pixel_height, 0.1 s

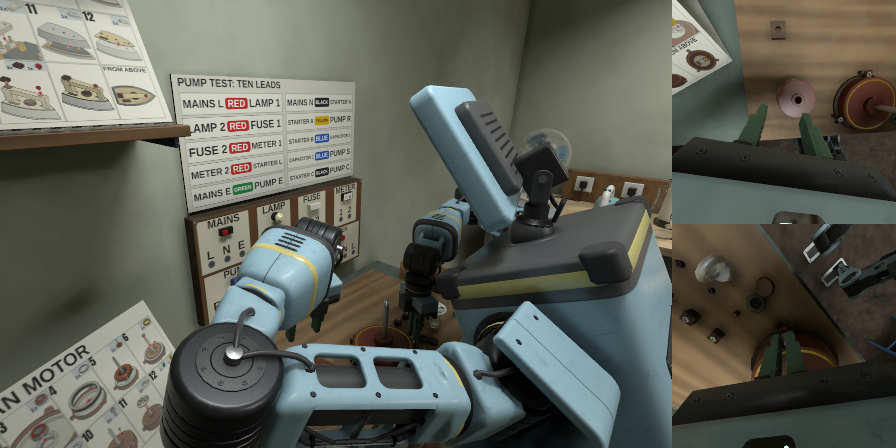R 209 579 808, 0 100 0, 31 0 -95, 8. L -58 432 610, -14 97 21, 84 0 54, 45. Base. Camera 651, 0 33 94, 100 -1 0

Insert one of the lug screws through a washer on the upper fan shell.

R414333069500500500492 B500500500
